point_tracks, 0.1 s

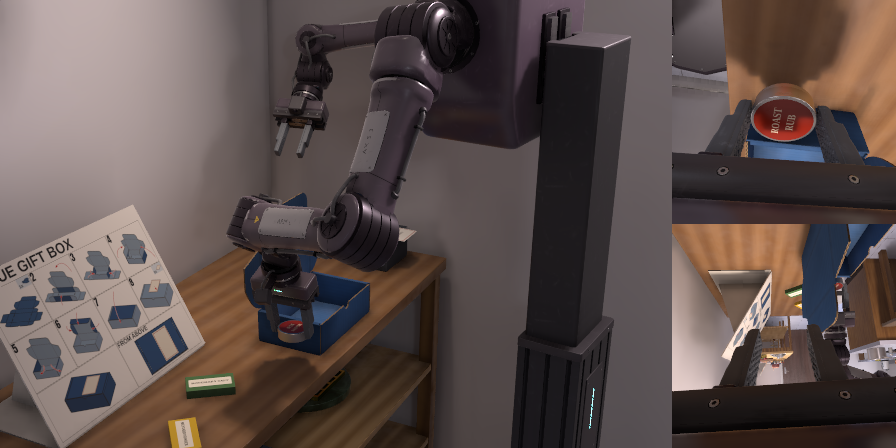R -100 -159 1998, -25 86 -45, 95 12 -30, 40. L -80 190 1704, 11 81 57, -92 -14 37, 57. Base. Camera 1642, 0 -94 -35
0: (303.3, 104.5, 2.052)
1: (275.6, 147.9, 2.007)
2: (301.7, 150.5, 1.989)
10: (281.9, 275.3, 1.635)
11: (272.5, 322.6, 1.718)
12: (310.0, 330.3, 1.690)
base: (0.000, 0.000, 0.000)

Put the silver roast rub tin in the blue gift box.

0: (303.4, 104.5, 2.052)
1: (275.7, 147.8, 2.007)
2: (301.8, 150.4, 1.989)
10: (290.0, 267.3, 1.628)
11: (278.9, 315.2, 1.710)
12: (317.0, 321.4, 1.687)
